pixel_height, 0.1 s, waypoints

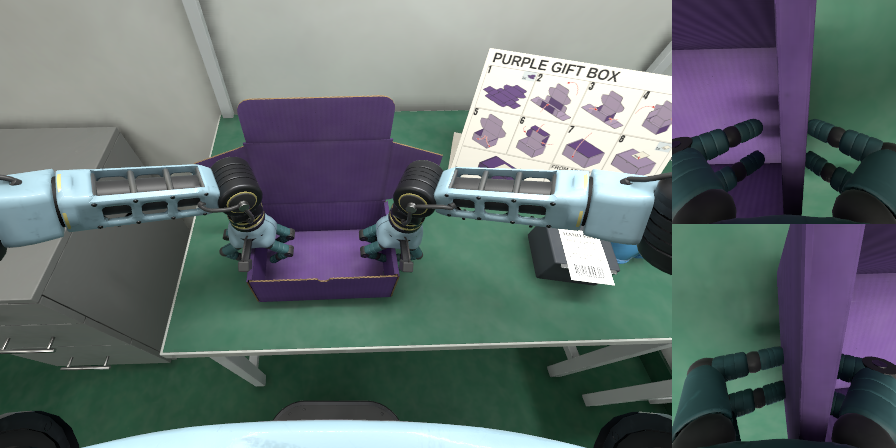R 108 613 321, -9 100 1, -100 -9 -1, 3, tips 19 -5 104, 19 14 106, -19 15 106, -19 -4 103. L -151 604 316, 0 100 0, -100 0 -1, 37, tips 19 27 111, 19 -26 111, -19 -27 111, -19 27 111. Base. Head 0 57. Camera 641, 0 84 54, 100 0 0

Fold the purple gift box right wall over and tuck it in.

R387257014500500480498t500507495i500487489m500486488r500513492 L262253035500500501501t500500500i500499500m500500500r500501500 B500500500 E500499
